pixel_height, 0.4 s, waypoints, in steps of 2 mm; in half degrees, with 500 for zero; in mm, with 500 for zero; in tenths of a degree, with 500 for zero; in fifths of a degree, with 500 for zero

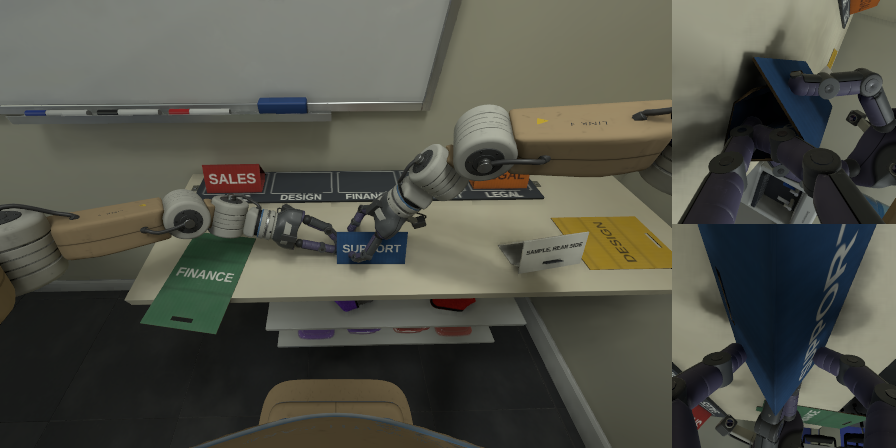R 37 444 319, -51 86 7, 0 9 -100, 50, tips 0 -36 146, 0 30 145. L 14 439 320, 94 35 2, 32 -88 34, 0, tips 0 -19 140, 0 -26 158. Base. Head 0 50. Camera 1238, 0 77 64, 100 0 0

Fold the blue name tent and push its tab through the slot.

R352243394500500500484t500505500i500497500 L342240397499500503501t500481481i500505500 B500500500 E500500
